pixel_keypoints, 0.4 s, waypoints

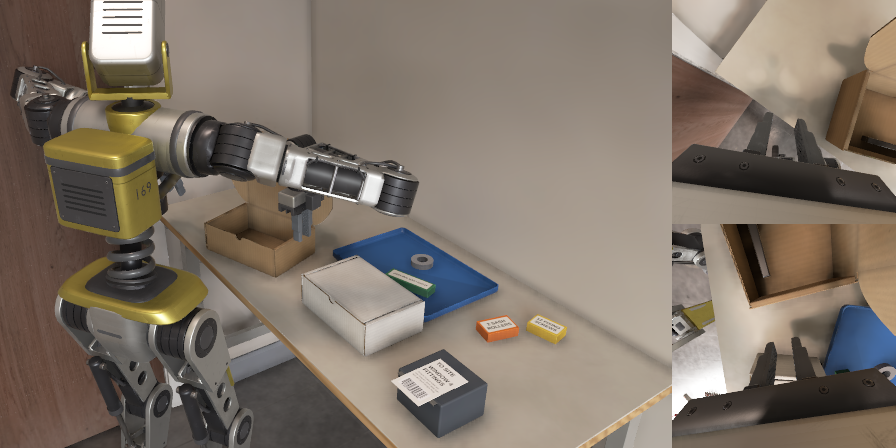R -79 22 1575, 0 89 46, 60 -37 71, 22. L -425 -94 1775, 18 67 72, 85 26 -46, 31. Base. Camera 865, 1 -89 -46

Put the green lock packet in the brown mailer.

R510449489499530479520509500 L323396500
